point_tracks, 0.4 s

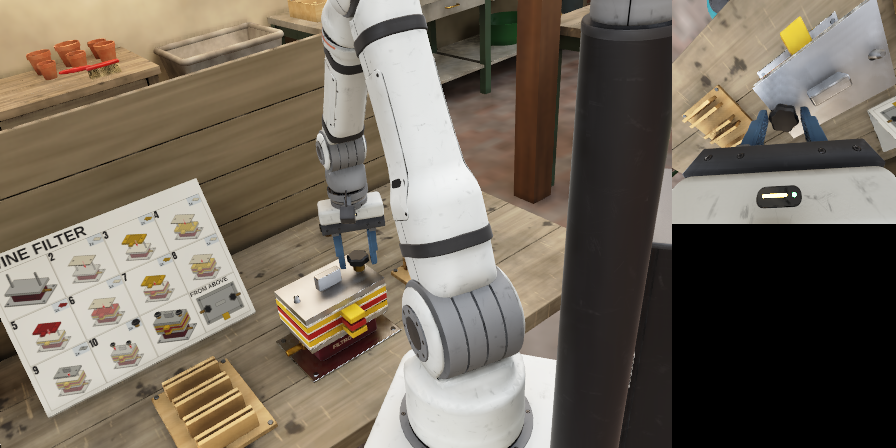R 40 63 1091, 14 85 51, -99 16 1, 47. Base. Camera 771, -14 -85 -52
0: (348.4, 200.7, 1.030)
1: (374.7, 254.7, 1.091)
2: (338.9, 260.4, 1.091)
base: (0.000, 0.000, 0.000)

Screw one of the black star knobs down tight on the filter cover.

0: (348.4, 200.6, 1.030)
1: (369.9, 255.4, 1.091)
2: (343.8, 259.6, 1.091)
